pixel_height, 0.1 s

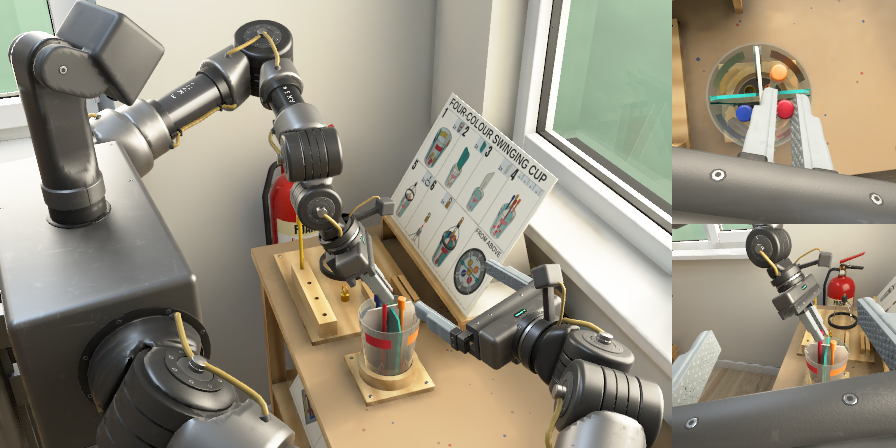R 149 580 784, -56 7 83, 82 -14 56, 110. L 68 758 1022, 53 85 1, 3 0 -100, 12. Base. Camera 947, -1 52 85, 100 2 0

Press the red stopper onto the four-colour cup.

R459289367 L383298176500500500488 B500500500
